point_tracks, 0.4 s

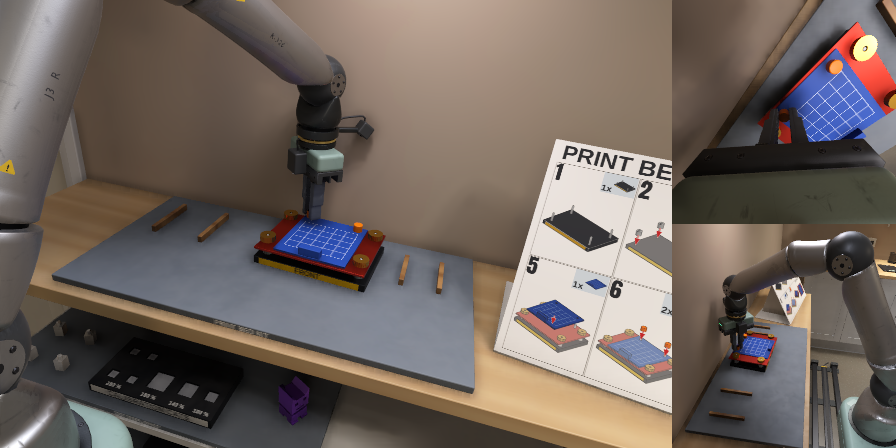R -43 -25 775, -9 88 46, 48 45 -75, 15. Camera 1261, 9 -88 -46
0: (315.6, 143.9, 0.720)
1: (306.6, 204.8, 0.788)
2: (315.1, 213.0, 0.762)

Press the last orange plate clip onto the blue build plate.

0: (315.7, 142.8, 0.719)
1: (308.4, 205.5, 0.782)
2: (313.3, 210.2, 0.767)
